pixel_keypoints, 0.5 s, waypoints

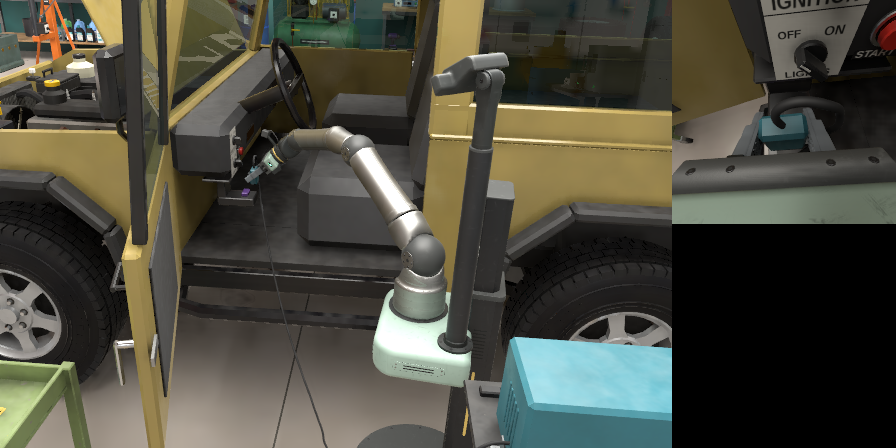R -304 -171 2178, -79 53 32, 9 -42 90, 44. Base. Camera 1802, 3 -90 -43

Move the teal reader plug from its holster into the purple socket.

R436399504409431506412422501 B500500500
